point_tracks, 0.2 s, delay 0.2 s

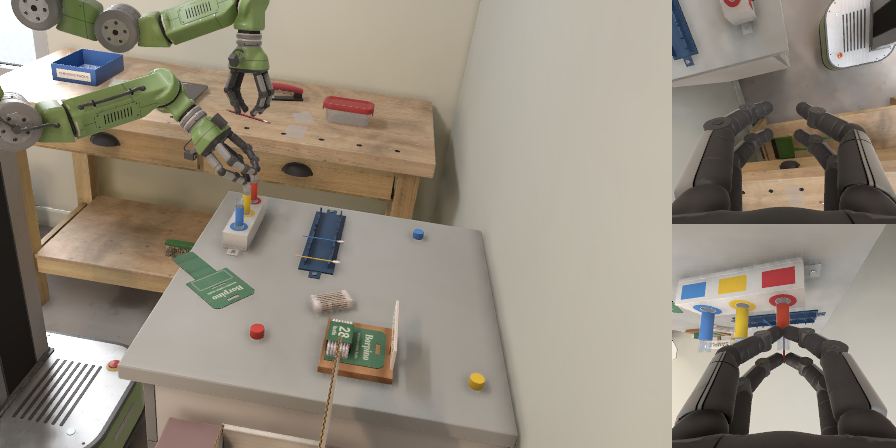R -193 -113 1304, 71 70 11, 30 -45 84, 0, tips 18 -8 146, 18 6 147, -18 8 147, -18 -8 147. L -213 -284 1454, -5 93 37, -94 -17 30, 25, tips 18 21 147, 18 -20 147, -18 -20 147, -18 20 147. Base. Camera 679, 11 -86 -50
0: (207.6, 133.1, 1.291)
1: (245.5, 173.5, 1.296)
2: (249.4, 170.1, 1.313)
3: (0.018, -0.008, 0.146)
4: (0.018, 0.006, 0.147)
5: (-0.018, 0.008, 0.147)
6: (-0.018, -0.008, 0.147)
10: (248.2, 57.3, 1.410)
11: (240.1, 106.6, 1.461)
12: (256.4, 108.7, 1.447)
13: (0.018, 0.021, 0.147)
14: (0.018, -0.020, 0.147)
15: (-0.018, -0.020, 0.147)
16: (-0.018, 0.020, 0.147)
base: (0.000, 0.000, 0.000)

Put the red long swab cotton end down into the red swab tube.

0: (207.5, 133.1, 1.291)
1: (244.6, 174.3, 1.292)
2: (250.1, 169.5, 1.316)
3: (0.018, -0.012, 0.146)
4: (0.018, 0.012, 0.146)
5: (-0.018, 0.012, 0.146)
6: (-0.018, -0.012, 0.146)
10: (248.2, 57.3, 1.410)
11: (240.0, 106.5, 1.461)
12: (256.5, 108.7, 1.447)
14: (0.018, -0.021, 0.147)
15: (-0.018, -0.021, 0.147)
16: (-0.018, 0.021, 0.147)
